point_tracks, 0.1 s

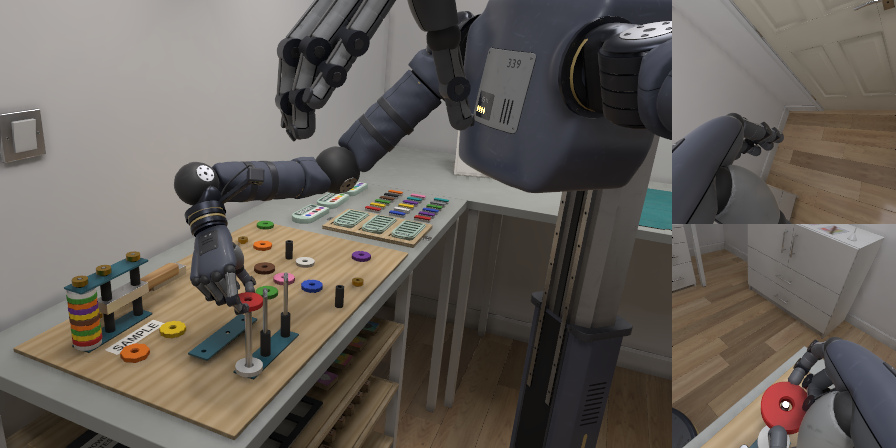R -136 129 906, 43 85 31, -1 34 -94, 26, tips 16 19 107, 16 75 107, 6 45 62, -10 43 56, -22 42 51. L 30 -73 377, -4 94 35, 95 -7 29, 96, tips 15 12 123, 21 -106 124, 4 -106 125, -13 -107 122, -28 -104 102. Camera 1423, 4 -94 -35
0: (212.2, 240.8, 0.870)
1: (251.6, 297.5, 0.928)
2: (247.1, 311.4, 0.885)
3: (0.016, 0.019, 0.107)
4: (0.016, 0.075, 0.107)
5: (0.006, 0.045, 0.062)
6: (-0.010, 0.043, 0.056)
7: (-0.022, 0.042, 0.051)
10: (394.8, -91.9, 0.336)
11: (458.9, 111.8, 0.394)
12: (295.3, 113.6, 0.361)
13: (0.015, 0.012, 0.123)
14: (0.021, -0.106, 0.124)
15: (0.004, -0.106, 0.125)
16: (-0.013, -0.107, 0.122)
17: (-0.028, -0.104, 0.102)

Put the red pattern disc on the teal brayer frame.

0: (213.1, 250.9, 0.875)
1: (251.4, 309.0, 0.926)
2: (248.5, 318.5, 0.897)
3: (0.017, 0.026, 0.105)
4: (0.017, 0.068, 0.105)
10: (394.9, -91.9, 0.336)
11: (459.0, 111.8, 0.394)
12: (295.4, 113.6, 0.361)
